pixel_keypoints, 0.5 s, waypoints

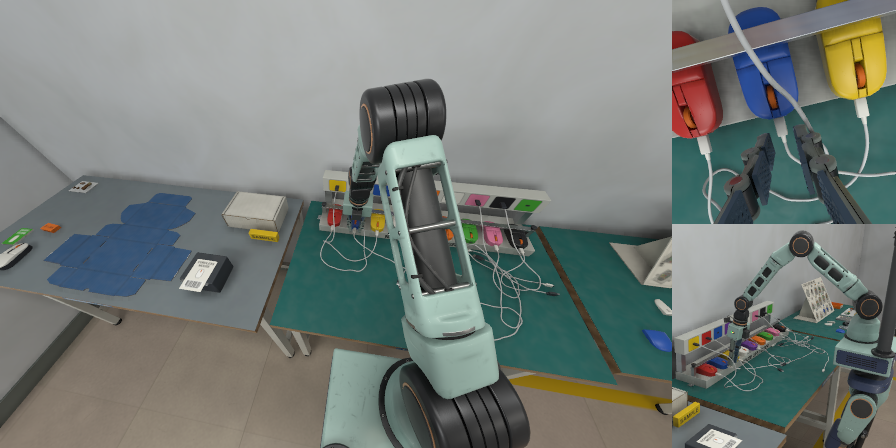R 76 11 885, 2 52 86, 99 11 -8, 24. Base. Camera 770, 0 -65 -76

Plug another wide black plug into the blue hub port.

R528488433516518428529511450 B500500500
